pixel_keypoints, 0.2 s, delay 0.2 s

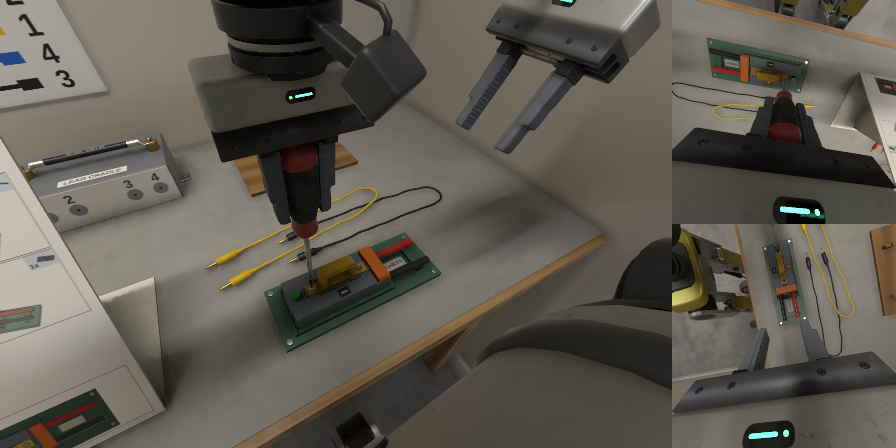R 160 -101 301, -42 76 50, -45 -65 61, 44. L -31 -20 264, 0 68 73, -91 31 -29, 29. Base. Head -30 47. Camera 374, 0 -68 -73

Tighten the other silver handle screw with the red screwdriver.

R747160500 L447251492461477496467456494 B500500500 E500500
